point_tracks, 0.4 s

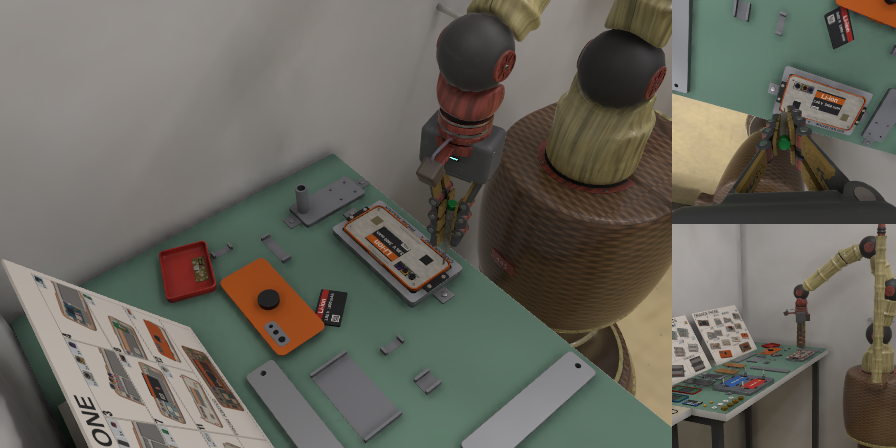R 159 9 848, 3 70 72, -84 -37 40, 10. Base. Camera 1567, -4 -69 -72
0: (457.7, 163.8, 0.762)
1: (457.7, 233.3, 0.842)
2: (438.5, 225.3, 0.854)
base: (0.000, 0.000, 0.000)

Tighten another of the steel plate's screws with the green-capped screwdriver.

0: (458.1, 161.9, 0.759)
1: (455.1, 230.0, 0.842)
2: (442.0, 224.8, 0.850)
